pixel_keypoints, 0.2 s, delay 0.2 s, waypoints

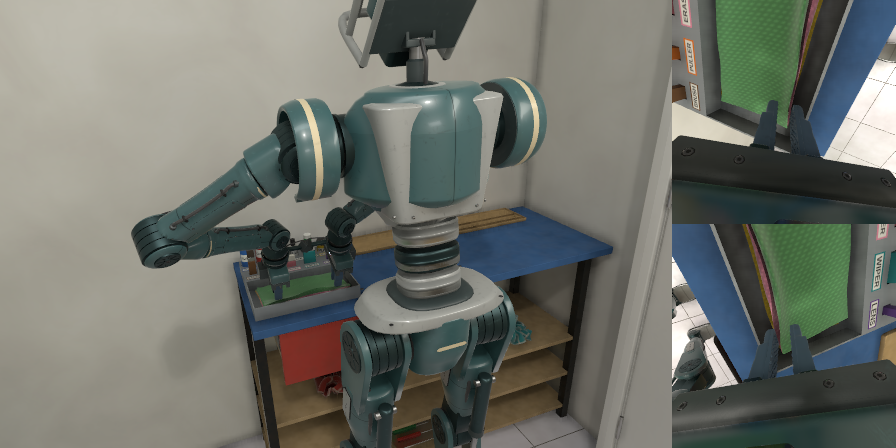R 1 154 1289, -5 76 65, -32 -63 71, 16. L -158 183 1240, -5 75 66, 31 63 -71, 16. Base. Camera 685, -6 -93 -37

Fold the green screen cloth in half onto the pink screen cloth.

R502525493502579493497565494 L438543494441599493438584494 B500501500
